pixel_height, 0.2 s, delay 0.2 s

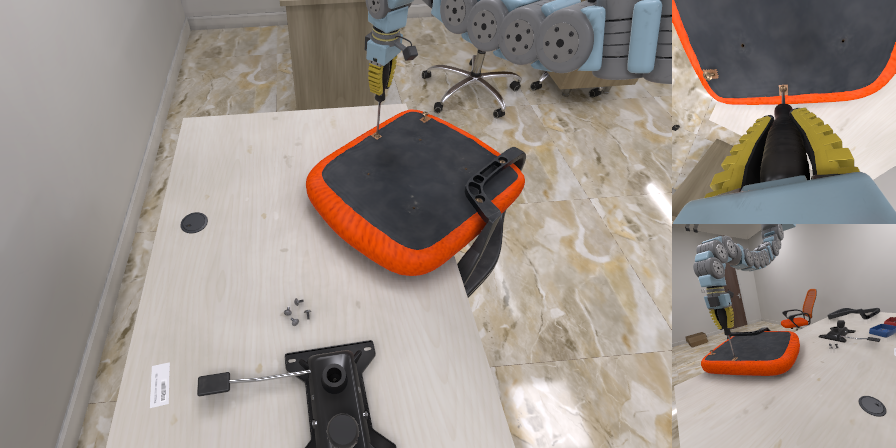R 105 620 945, -1 100 1, -58 0 -81, 17. Base. Camera 854, -1 78 63, 100 2 0

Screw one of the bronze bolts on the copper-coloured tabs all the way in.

R380088230498603499487 B500500500
